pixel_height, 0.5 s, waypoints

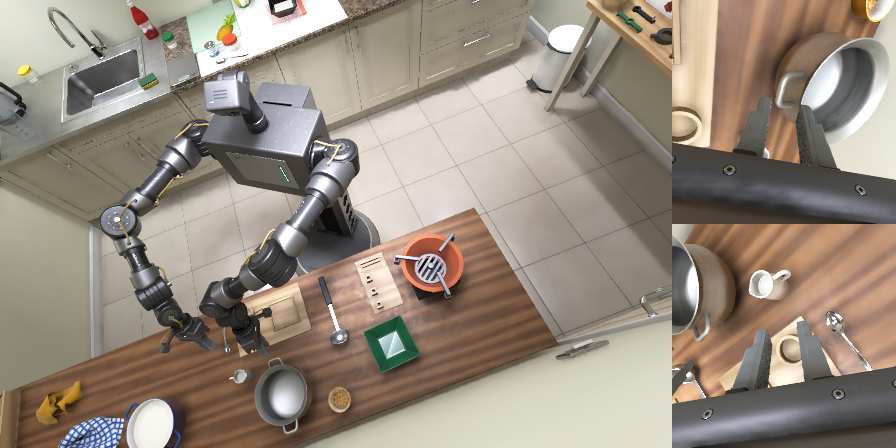R -657 1161 111, 27 86 -43, -94 33 8, 26. L -458 1180 104, 22 89 -40, 31 -45 -84, 26. Base. Camera 1348, -16 89 42, 98 18 0

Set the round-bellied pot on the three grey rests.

R210347179500500500500 L272358103500499500500 B500500500
